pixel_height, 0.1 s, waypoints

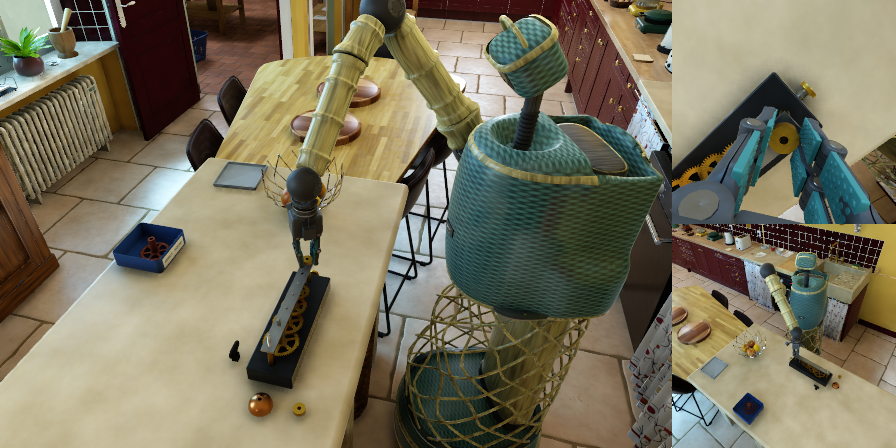R -81 892 1016, -1 100 0, 96 1 28, 27. Base. Camera 1037, 0 61 79, 100 0 0

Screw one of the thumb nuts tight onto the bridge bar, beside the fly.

R306255145500488499489 B500500500
